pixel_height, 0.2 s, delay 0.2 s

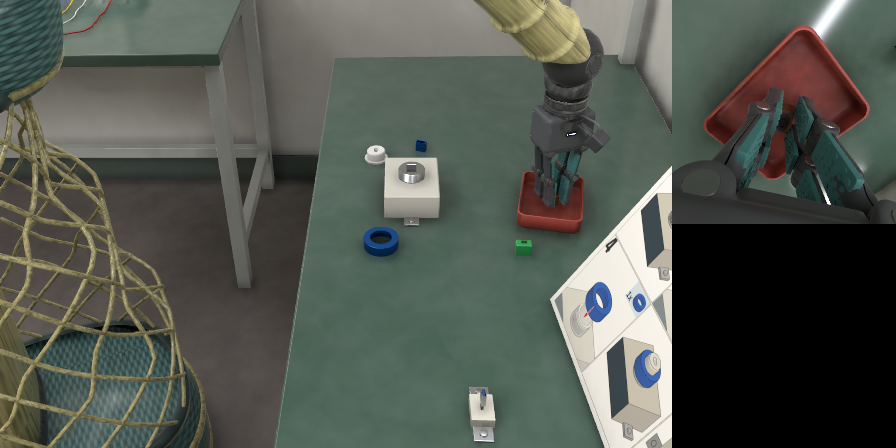R 322 726 1036, 0 100 -1, -96 0 -27, 14. Base. Camera 764, -3 60 80, 100 4 0

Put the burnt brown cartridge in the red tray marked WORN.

R551191034501500501486 B500500500
